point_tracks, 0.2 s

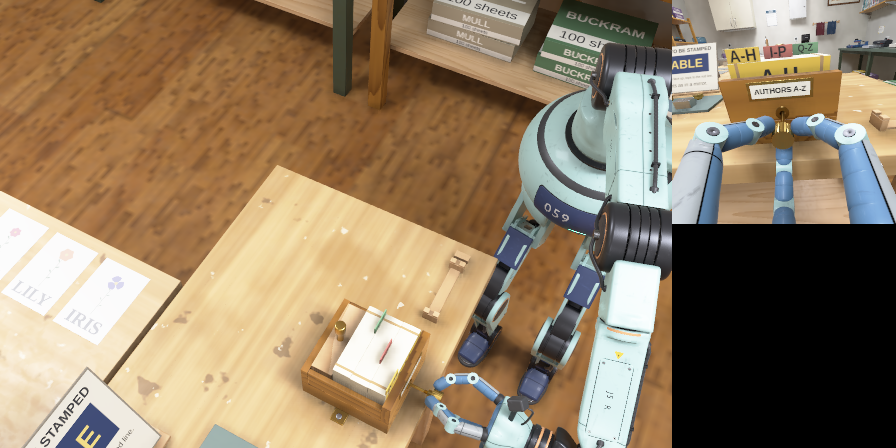R 157 271 1151, -88 -38 28, 39 -25 88, 19, tips 0 -19 144, 14 8 143, -14 8 143. Base. Camera 1143, 0 -58 -81
0: (507.4, 430.8, 1.118)
1: (431.8, 401.1, 1.134)
2: (438.4, 389.8, 1.168)
3: (0.000, -0.019, 0.144)
4: (0.014, 0.008, 0.143)
5: (-0.014, 0.008, 0.143)
base: (0.000, 0.000, 0.000)

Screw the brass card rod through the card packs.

0: (507.4, 430.7, 1.117)
1: (430.8, 402.6, 1.129)
2: (439.3, 388.2, 1.173)
3: (0.000, -0.023, 0.146)
4: (0.017, 0.010, 0.145)
5: (-0.017, 0.010, 0.145)
